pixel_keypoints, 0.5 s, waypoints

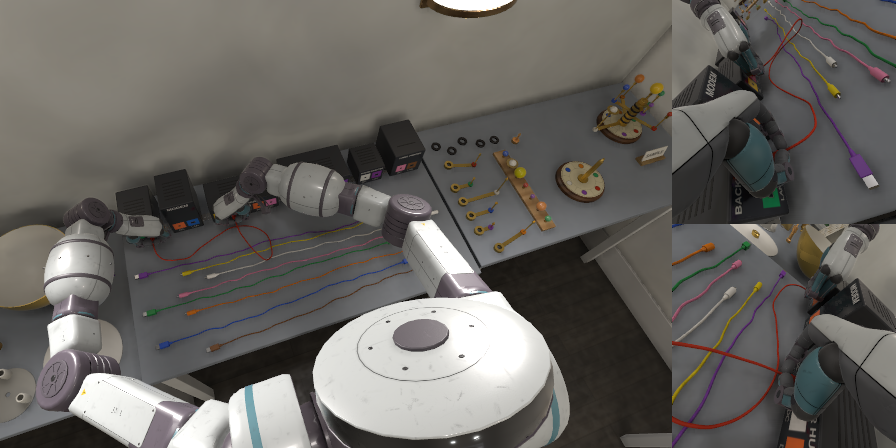R -334 -11 1378, -1 37 93, -96 24 -11, 0, tips 26 49 133, 27 68 136, 9 56 78. L -585 58 1321, -17 41 89, -91 29 -31, 0, tips 26 -48 133, 28 -68 136, 9 -54 87. Base. Camera 1269, 7 -47 -88

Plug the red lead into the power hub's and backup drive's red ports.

R390466503402485505396488505t501512493i502487492m500499501 L309499504313521505320518505t499496498i501506497m500500499 B500500500
